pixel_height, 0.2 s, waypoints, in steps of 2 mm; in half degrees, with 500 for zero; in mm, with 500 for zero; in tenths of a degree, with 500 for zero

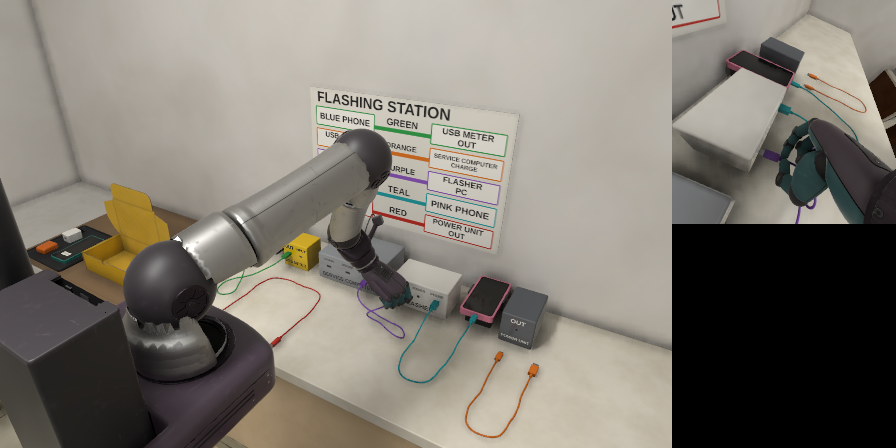R 128 755 999, 9 95 29, 82 10 -56, 0, tips 17 39 106, 20 55 108, 7 45 62, -10 43 56, -22 42 51. Base. Camera 1723, -1 47 88, 100 2 0

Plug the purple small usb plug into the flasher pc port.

R391300485503522523500t502505497i500495497m500500501r500499501l500500500 B500500500
